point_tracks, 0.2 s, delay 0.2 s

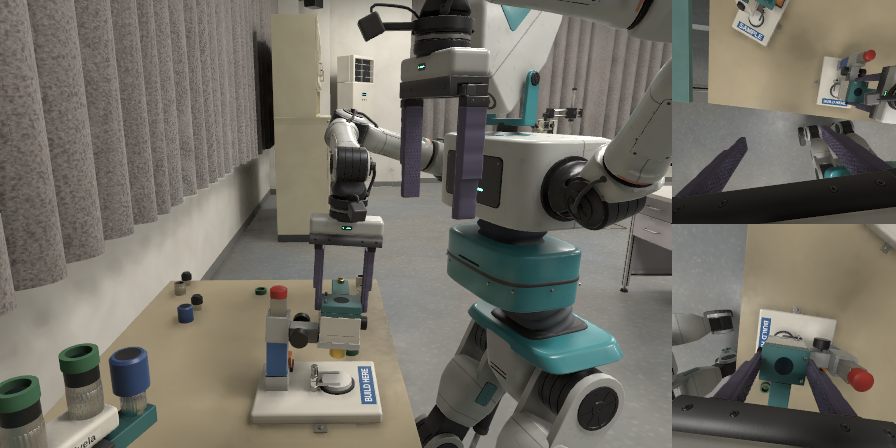R 9 148 873, -6 97 24, -100 -6 -2, 74. L 121 -33 576, 0 97 23, -27 -23 94, 128. Base. Camera 1284, 0 -97 -24
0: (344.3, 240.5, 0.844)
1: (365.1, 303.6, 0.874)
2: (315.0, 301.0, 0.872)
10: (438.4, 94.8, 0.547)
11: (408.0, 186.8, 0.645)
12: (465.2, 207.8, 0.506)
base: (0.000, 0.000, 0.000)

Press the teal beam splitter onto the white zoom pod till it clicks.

0: (342.7, 240.9, 0.844)
1: (361.2, 303.6, 0.875)
2: (316.5, 301.5, 0.873)
10: (435.5, 95.9, 0.546)
11: (405.8, 187.9, 0.644)
12: (462.5, 209.4, 0.505)
